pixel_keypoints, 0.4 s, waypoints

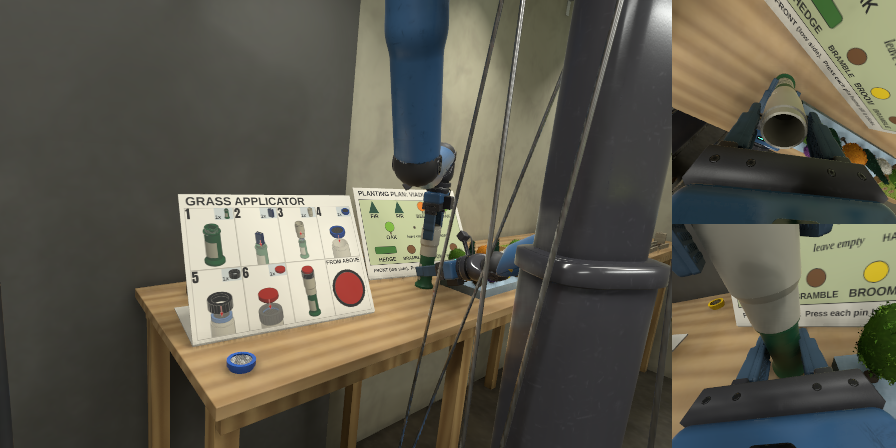R 266 136 1161, -63 13 77, 77 -7 64, 41. L 278 29 1137, -8 98 19, 51 -12 85, 63. Base. Camera 372, 7 -98 -18

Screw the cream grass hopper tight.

R623565501583569503593566498 L599452500587508503602518498 B500500500
